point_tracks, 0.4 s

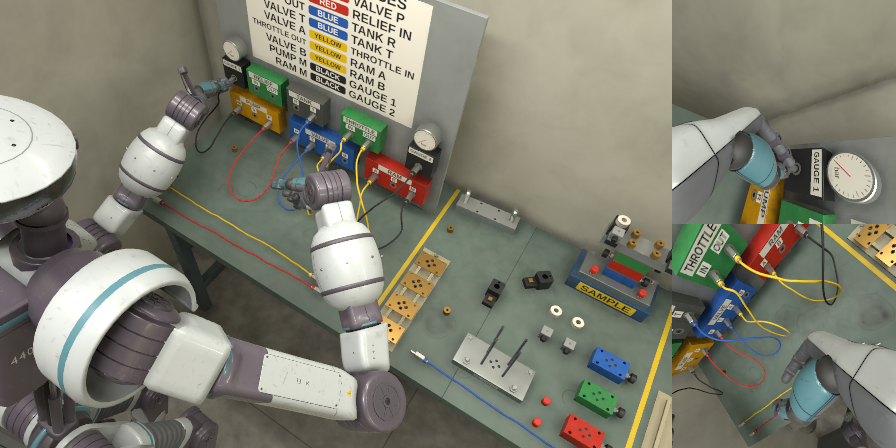R -136 -87 1355, -81 -18 56, 46 39 80, 16, tips 21 33 153, 23 83 155, 8 54 93. L -339 -426 1607, 65 -46 60, 69 4 -72, 0, tips 20 -54 151, 32 -62 154, 8 -76 155. Base. Camera 2067, 2 -59 -80
0: (319.1, 196.1, 1.288)
1: (278.2, 186.0, 1.341)
2: (285.7, 192.1, 1.369)
3: (0.021, 0.033, 0.153)
4: (0.023, 0.083, 0.155)
5: (0.008, 0.054, 0.093)
10: (191.5, 95.7, 1.534)
11: (225.5, 82.9, 1.599)
12: (222.0, 83.8, 1.614)
13: (0.020, -0.054, 0.151)
14: (0.032, -0.062, 0.154)
15: (0.008, -0.076, 0.155)
base: (0.000, 0.000, 0.000)

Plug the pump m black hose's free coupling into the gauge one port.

0: (319.4, 196.2, 1.289)
1: (278.4, 186.0, 1.341)
2: (285.9, 192.2, 1.370)
3: (0.021, 0.032, 0.153)
4: (0.022, 0.083, 0.154)
10: (194.1, 94.4, 1.537)
11: (227.7, 82.0, 1.604)
12: (224.0, 82.6, 1.617)
13: (0.026, -0.083, 0.137)
14: (0.028, -0.045, 0.146)
15: (0.008, -0.057, 0.146)
